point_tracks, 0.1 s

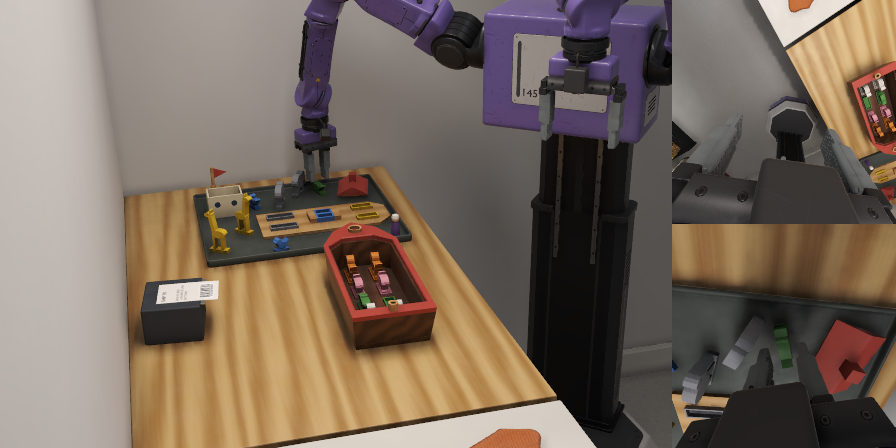R -46 -124 2411, 5 91 41, 88 -23 42, 30. L 376 -138 1483, 5 91 41, -87 -17 47, 94. Base. Camera 1739, -4 -91 -41
0: (314.0, 127.8, 2.362)
1: (307.8, 175.5, 2.400)
2: (325.4, 171.3, 2.421)
10: (583.2, 57.2, 1.434)
11: (542.8, 129.3, 1.509)
12: (615.7, 138.2, 1.456)
base: (0.000, 0.000, 0.000)

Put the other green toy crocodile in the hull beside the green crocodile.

0: (314.8, 135.0, 2.369)
1: (308.5, 182.4, 2.407)
2: (326.0, 178.2, 2.428)
10: (583.7, 57.1, 1.434)
11: (543.2, 129.1, 1.509)
12: (616.1, 138.2, 1.456)
